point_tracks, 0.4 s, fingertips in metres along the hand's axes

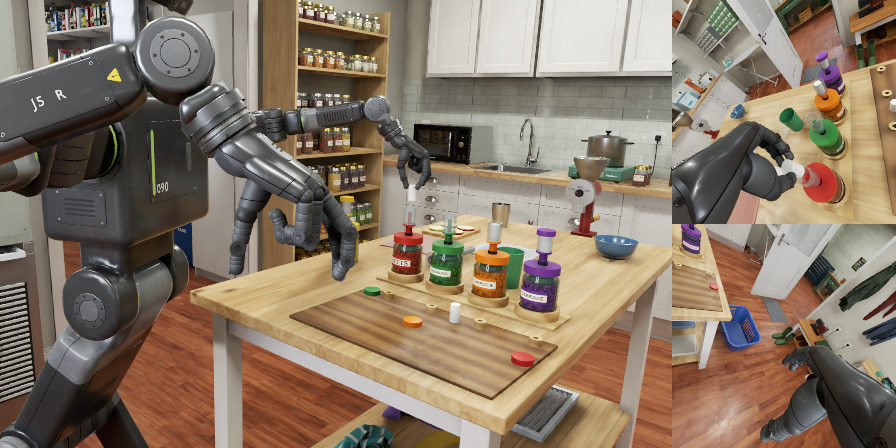R -50 41 568, -3 98 22, 100 3 1, 91, tips 15 -6 124, 24 100 125, 6 100 125, -10 41 66, -21 39 60. L 207 -107 1478, -3 98 21, -100 -5 6, 14, tips 15 -31 124, 24 -60 126, 6 -59 126, -10 -43 56, -22 -42 51. Base. Camera 480, 3 -98 -21
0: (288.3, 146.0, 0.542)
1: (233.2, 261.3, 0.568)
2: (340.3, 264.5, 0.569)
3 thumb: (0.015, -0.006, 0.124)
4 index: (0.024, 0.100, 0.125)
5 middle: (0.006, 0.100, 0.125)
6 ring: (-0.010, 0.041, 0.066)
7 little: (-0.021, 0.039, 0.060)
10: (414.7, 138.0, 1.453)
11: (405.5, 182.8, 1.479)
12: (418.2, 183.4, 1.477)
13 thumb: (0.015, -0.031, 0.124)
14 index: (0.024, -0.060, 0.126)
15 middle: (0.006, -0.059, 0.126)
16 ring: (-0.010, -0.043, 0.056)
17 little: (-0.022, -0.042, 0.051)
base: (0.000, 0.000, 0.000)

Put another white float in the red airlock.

0: (288.6, 146.1, 0.542)
1: (233.2, 261.4, 0.568)
2: (340.8, 264.6, 0.569)
3 thumb: (0.015, -0.006, 0.125)
10: (414.4, 140.5, 1.459)
11: (407.6, 185.1, 1.485)
12: (415.1, 185.5, 1.483)
13 thumb: (0.016, -0.043, 0.120)
14 index: (0.023, -0.053, 0.124)
15 middle: (0.006, -0.052, 0.123)
16 ring: (-0.011, -0.042, 0.056)
